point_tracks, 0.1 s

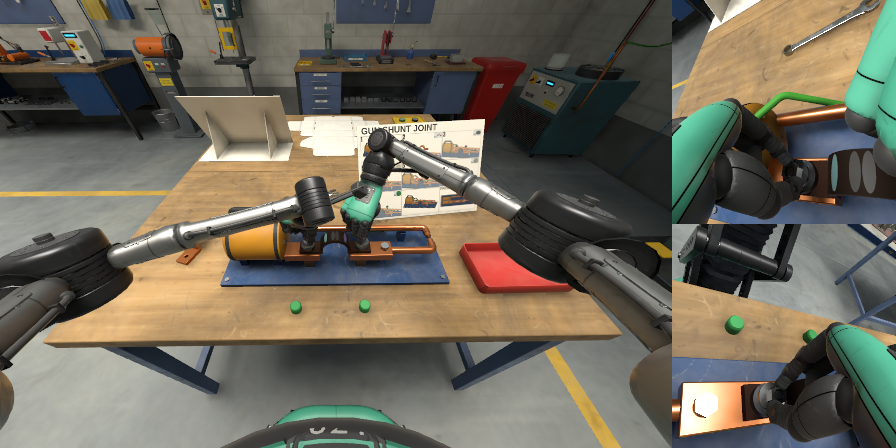R 68 32 561, 0 71 70, -50 61 -62, 4, tips 15 34 124, 15 61 125, 6 45 63, -10 42 56, -22 42 51. L -72 34 559, 0 71 71, 50 61 -61, 4, tips 16 -33 124, 15 -60 126, 7 -45 63, -10 -42 56, -22 -42 51. Base. Head 0 42. Camera 520, 0 -71 -70
0: (367.0, 198.0, 0.477)
1: (364.2, 232.8, 0.569)
2: (360.1, 238.9, 0.554)
3: (0.015, 0.034, 0.124)
4: (0.015, 0.061, 0.125)
5: (0.006, 0.045, 0.063)
6: (-0.010, 0.042, 0.056)
7: (-0.022, 0.042, 0.051)
10: (300.6, 199.0, 0.474)
11: (308.1, 239.8, 0.552)
12: (304.0, 233.4, 0.567)
13: (0.016, -0.033, 0.124)
14: (0.015, -0.060, 0.126)
15: (0.007, -0.045, 0.063)
16: (-0.010, -0.042, 0.056)
17: (-0.022, -0.042, 0.051)
base: (0.000, 0.000, 0.000)
head: (0.001, 0.734)

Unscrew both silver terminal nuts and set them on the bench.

0: (367.1, 198.1, 0.477)
1: (365.6, 233.5, 0.567)
2: (358.9, 238.4, 0.556)
3: (0.015, 0.033, 0.124)
4: (0.015, 0.062, 0.125)
5: (0.006, 0.045, 0.064)
10: (300.2, 199.5, 0.476)
11: (306.3, 241.0, 0.551)
12: (305.0, 233.6, 0.569)
13: (0.016, -0.032, 0.124)
14: (0.015, -0.062, 0.126)
16: (-0.010, -0.041, 0.056)
